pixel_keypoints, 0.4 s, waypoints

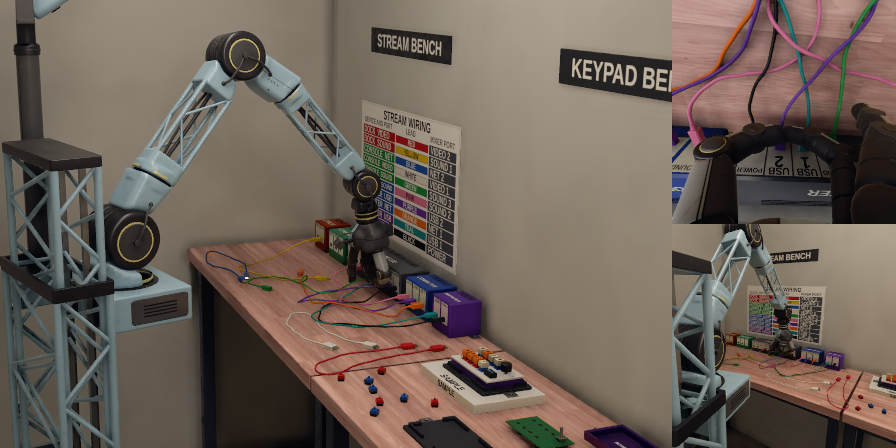R 107 157 2755, 15 94 30, -38 -23 90, 0, tips 0 -11 158, 30 96 175, 0 7 161, -30 108 170. Base. Camera 818, 1 -97 -23

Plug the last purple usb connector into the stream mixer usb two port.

R532524499541590498536585501t500491500i500528482m500509499r500515487 B500500500
